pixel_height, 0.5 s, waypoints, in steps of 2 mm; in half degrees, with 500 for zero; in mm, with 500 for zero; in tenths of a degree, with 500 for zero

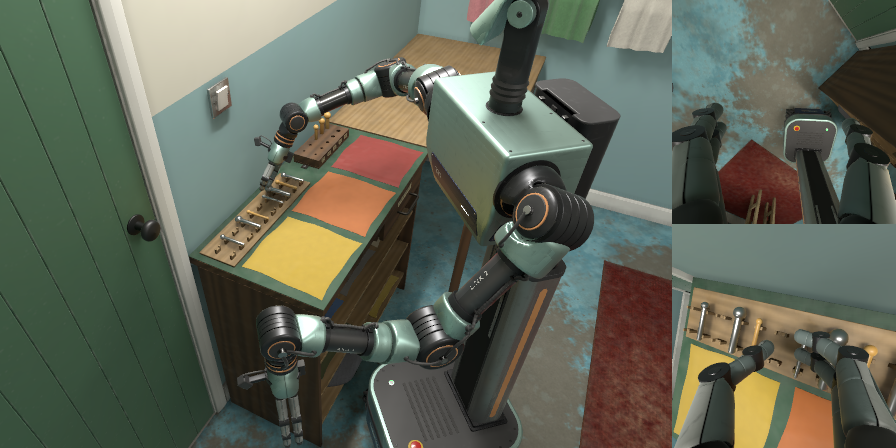R -217 935 1265, -42 89 -19, 14 27 95, 22, tips 0 -20 145, 12 19 147, -12 19 147. L -94 934 520, 0 100 0, -24 0 97, 126, tips 0 75 145, 12 -74 147, -12 -74 147. Base. Camera 1828, 0 66 75, 100 -1 0

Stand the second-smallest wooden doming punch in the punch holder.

R285175431516530447501t500500500i500500499m500500500 L285403447500500500500 B500500500
